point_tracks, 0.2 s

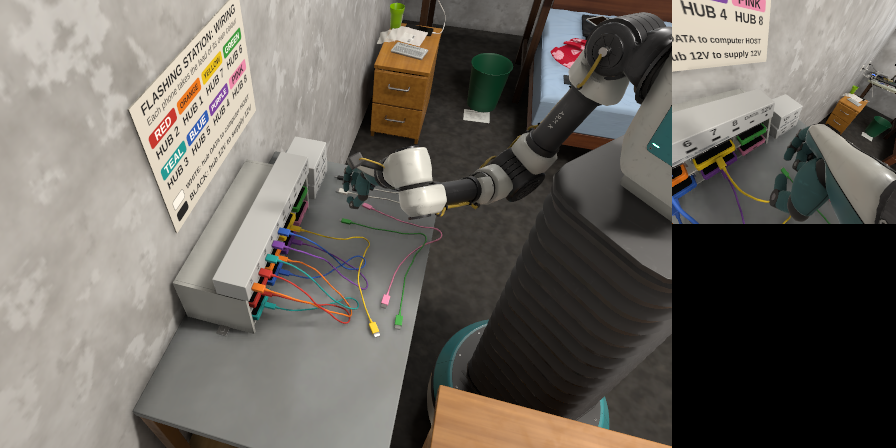R 25 -60 1105, -41 66 64, -21 -74 63, 11, tips 18 29 107, 18 65 108, 6 43 74, -10 40 66, -21 39 60. Base. Camera 1768, 0 -65 -76
0: (370.4, 157.2, 1.029)
1: (347.8, 201.5, 1.095)
2: (344.7, 191.8, 1.115)
3: (0.018, 0.029, 0.107)
4: (0.018, 0.065, 0.108)
5: (0.006, 0.043, 0.074)
6: (-0.010, 0.040, 0.066)
7: (-0.021, 0.039, 0.060)
base: (0.000, 0.000, 0.000)

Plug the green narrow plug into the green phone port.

0: (371.0, 157.2, 1.028)
1: (348.3, 201.5, 1.094)
2: (345.2, 191.7, 1.114)
4: (0.017, 0.065, 0.108)
7: (-0.022, 0.039, 0.059)
base: (0.009, -0.007, -0.045)
